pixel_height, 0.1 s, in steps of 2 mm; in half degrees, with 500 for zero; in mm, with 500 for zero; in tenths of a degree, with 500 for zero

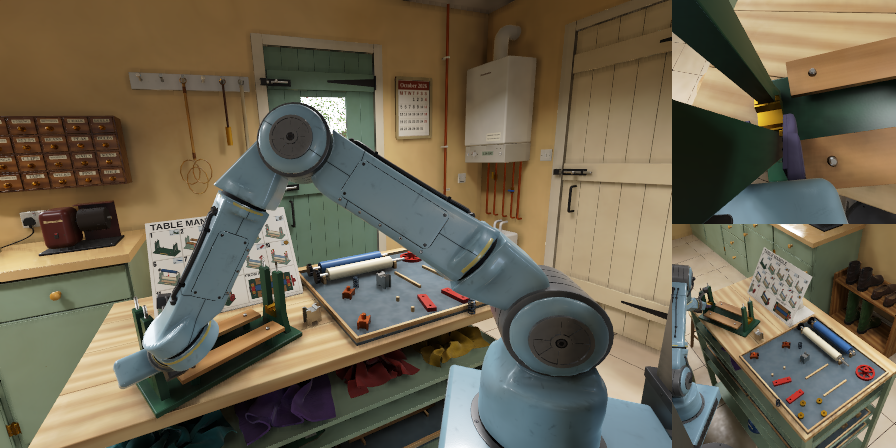R -351 365 528, -56 62 55, 70 -1 72, 35. Base. Camera 1291, -1 21 98, 100 6 0

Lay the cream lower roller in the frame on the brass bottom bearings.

R162360464500500500507 B500500500
